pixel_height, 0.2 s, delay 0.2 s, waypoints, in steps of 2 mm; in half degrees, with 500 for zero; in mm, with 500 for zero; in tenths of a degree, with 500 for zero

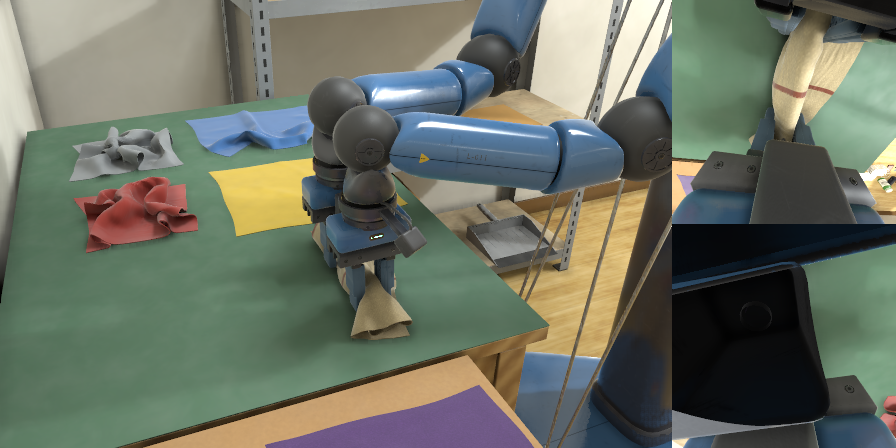R 0 494 761, 1 100 0, -94 1 -33, 24. L 37 494 657, 3 100 2, 94 -4 34, 26. Base. Camera 1312, -1 50 86, 100 2 0

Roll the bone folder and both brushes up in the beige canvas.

R340253408501500500492 L370296408498501505509 B500500500
